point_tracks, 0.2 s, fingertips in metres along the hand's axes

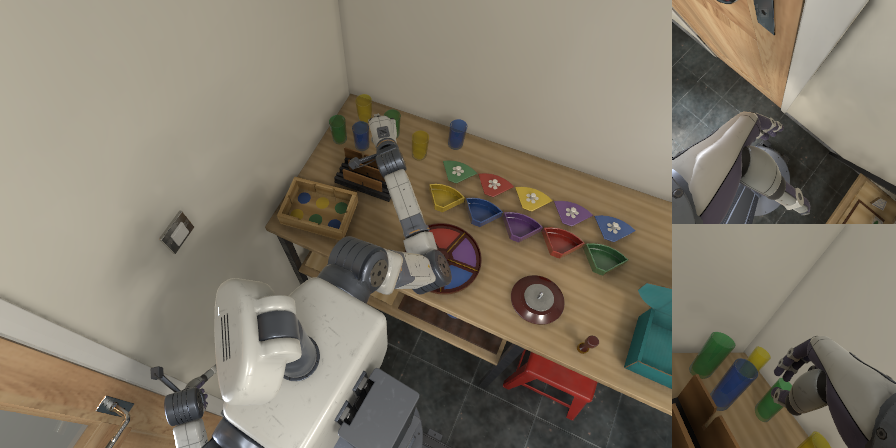R 126 -292 1573, 3 -12 99, -18 -98 -11, 15, tips 15 32 124, 24 62 126, 6 62 126, -10 40 67, -22 39 60. L -342 411 1336, 35 -29 89, 59 -67 -45, 96, tips 15 12 123, 21 -106 124, 4 -106 125, -13 -107 122, -28 -104 102. Base. Camera 1430, -10 -45 -89
0: (377.0, 127.8, 1.454)
1: (376.0, 135.9, 1.575)
2: (374.1, 124.9, 1.571)
3 thumb: (0.015, 0.032, 0.124)
4 index: (0.024, 0.062, 0.126)
5 middle: (0.006, 0.062, 0.126)
6 ring: (-0.010, 0.040, 0.067)
7 little: (-0.022, 0.039, 0.060)
10: (178.7, 404.2, 1.229)
11: (217.5, 365.1, 1.310)
12: (196.9, 388.3, 1.362)
13 thumb: (0.015, 0.012, 0.123)
14 index: (0.021, -0.106, 0.124)
15 middle: (0.004, -0.106, 0.125)
16 ring: (-0.013, -0.107, 0.122)
17 little: (-0.028, -0.104, 0.102)
base: (0.000, 0.000, 0.000)

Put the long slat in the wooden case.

0: (381.6, 126.5, 1.456)
1: (374.7, 141.4, 1.575)
2: (375.2, 130.4, 1.577)
6 ring: (-0.010, 0.041, 0.066)
7 little: (-0.021, 0.039, 0.059)
10: (178.7, 404.3, 1.229)
11: (217.5, 365.1, 1.310)
12: (197.0, 388.4, 1.362)
